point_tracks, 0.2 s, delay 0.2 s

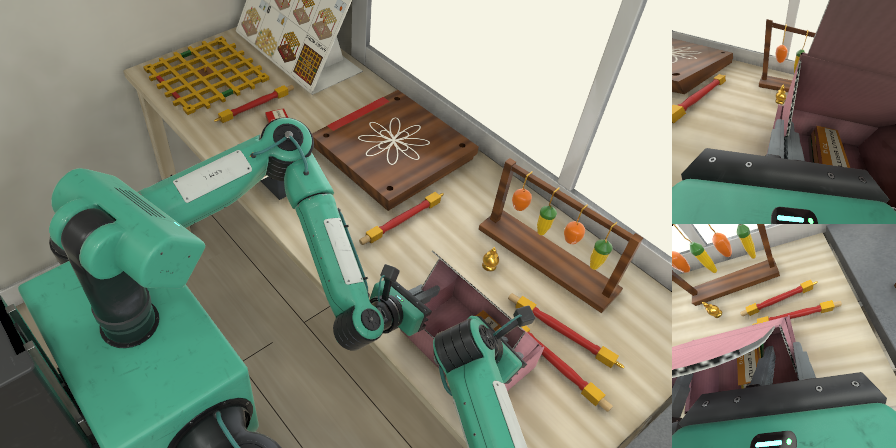R 308 224 1149, 55 18 82, 57 63 -52, 27. L 190 131 1284, 72 -25 65, 66 54 -52, 2. Base. Camera 1894, 0 -67 -75
0: (483.6, 347.8, 1.051)
1: (498.4, 339.3, 1.162)
2: (517.3, 358.9, 1.137)
10: (390.2, 309.2, 1.206)
11: (434.4, 292.2, 1.278)
12: (426.2, 285.5, 1.290)
base: (0.000, 0.000, 0.000)

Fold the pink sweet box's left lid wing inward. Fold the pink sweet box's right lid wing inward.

0: (477.2, 347.1, 1.026)
1: (492.7, 338.5, 1.137)
2: (512.0, 358.5, 1.113)
10: (390.4, 309.8, 1.206)
11: (434.2, 292.2, 1.278)
12: (426.8, 286.2, 1.289)
